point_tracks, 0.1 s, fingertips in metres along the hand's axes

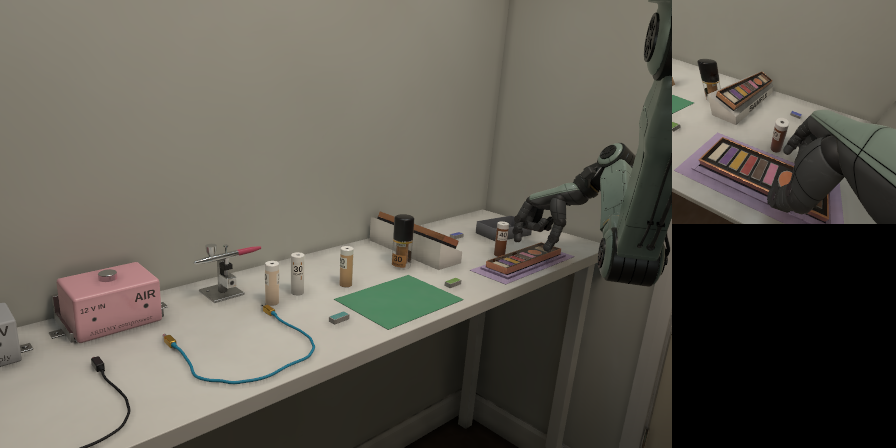R 485 39 1378, -32 94 4, -63 -25 73, 39, tips 15 17 149, 18 97 150, 7 53 90, -13 48 79. Base. Camera 1280, 3 -95 -31
0: (548.7, 192.8, 1.373)
1: (542.8, 242.3, 1.356)
2: (521.7, 235.9, 1.399)
3 thumb: (0.015, 0.017, 0.149)
4 index: (0.018, 0.097, 0.150)
5 middle: (0.007, 0.053, 0.090)
6 ring: (-0.013, 0.048, 0.079)
base: (0.000, 0.000, 0.000)

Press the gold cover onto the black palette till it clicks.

0: (555.0, 181.0, 1.353)
1: (550.7, 231.9, 1.336)
2: (525.4, 224.1, 1.387)
3 thumb: (0.019, 0.009, 0.149)
4 index: (0.019, 0.103, 0.150)
